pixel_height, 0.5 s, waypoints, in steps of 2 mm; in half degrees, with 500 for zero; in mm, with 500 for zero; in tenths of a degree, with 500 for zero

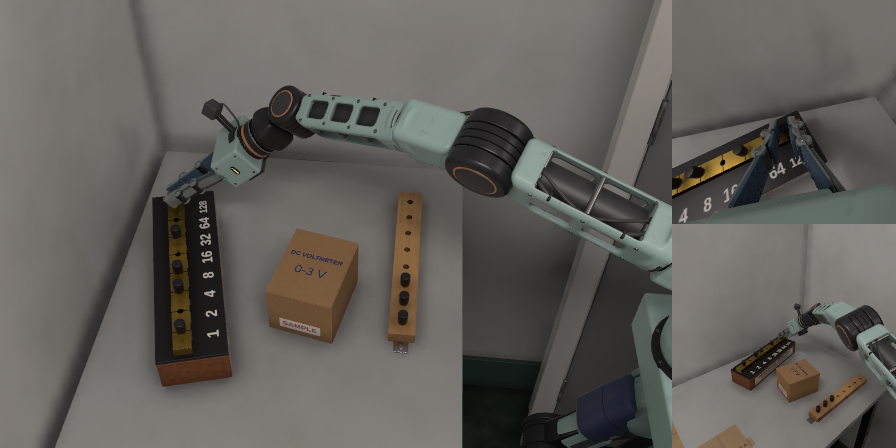R -278 992 1023, -76 65 4, 5 0 100, 16. Base. Camera 1907, 0 72 69, 100 0 0

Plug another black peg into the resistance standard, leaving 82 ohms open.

R178190458500500500515 B500500500
